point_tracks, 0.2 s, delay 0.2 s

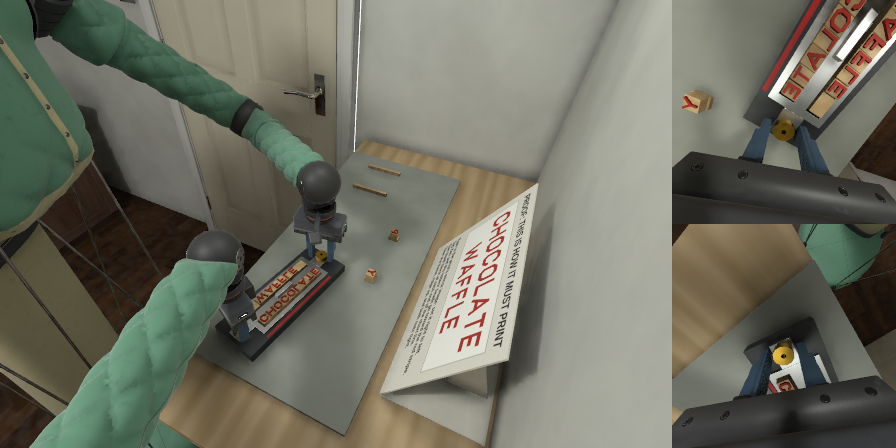R -194 205 746, 0 73 68, -62 -53 57, 36. L -35 70 894, -1 74 67, -95 -21 22, 36. Base. Camera 709, 1 -74 -67
0: (225.7, 289.0, 0.665)
1: (244.3, 336.0, 0.730)
2: (230.9, 316.5, 0.762)
10: (319.3, 214.5, 0.813)
11: (309.3, 249.7, 0.900)
12: (331.5, 255.2, 0.887)
base: (0.000, 0.000, 0.000)

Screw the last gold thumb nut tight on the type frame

0: (225.7, 289.0, 0.664)
1: (245.6, 330.5, 0.738)
2: (229.2, 321.9, 0.752)
10: (319.2, 214.3, 0.813)
11: (312.1, 252.9, 0.892)
12: (328.8, 251.8, 0.895)
